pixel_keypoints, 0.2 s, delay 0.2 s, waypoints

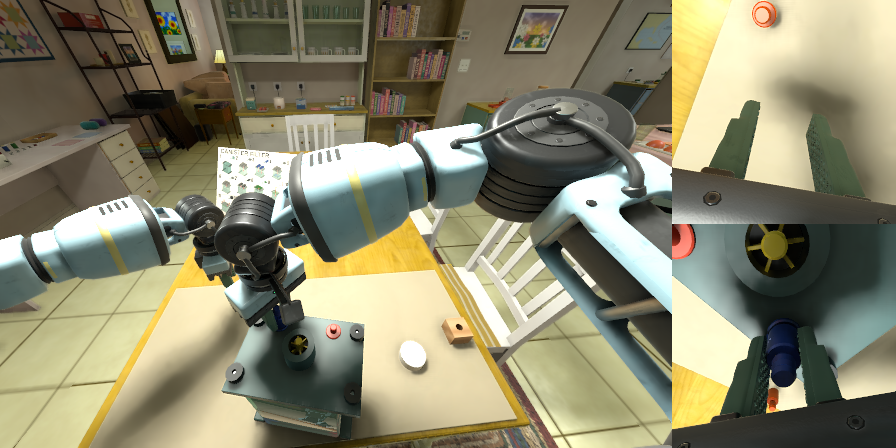R -104 169 407, 0 78 62, -64 48 -60, 22. L -274 145 583, 0 78 63, 34 59 -73, 37. Base. Camera 617, 0 -78 -62

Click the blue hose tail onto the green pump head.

R431580517447636498439647531 L379532499395595499395569499 B500500500
